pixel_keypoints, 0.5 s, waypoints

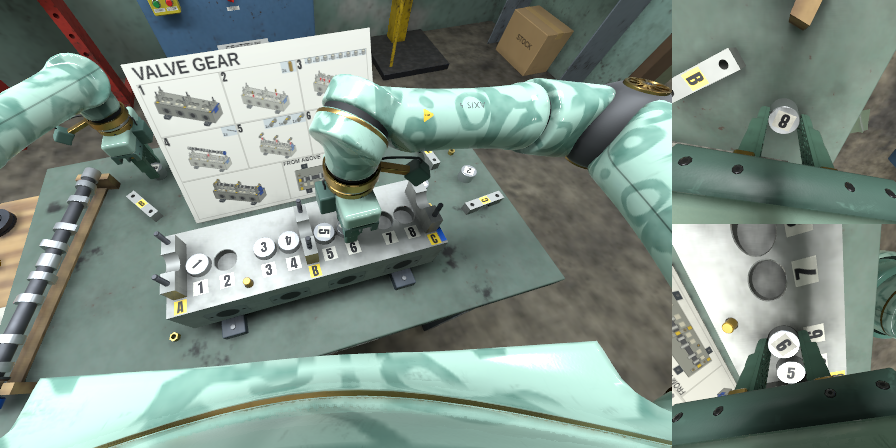R 18 2 451, 0 49 87, 27 84 -47, 34. L -429 -134 634, 0 48 87, -27 -84 47, 34. Base. Head -3 61. Camera 520, 0 -49 -87

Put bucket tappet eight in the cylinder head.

R515421459505469476518519461 L253303378299370397297391400 B500500500
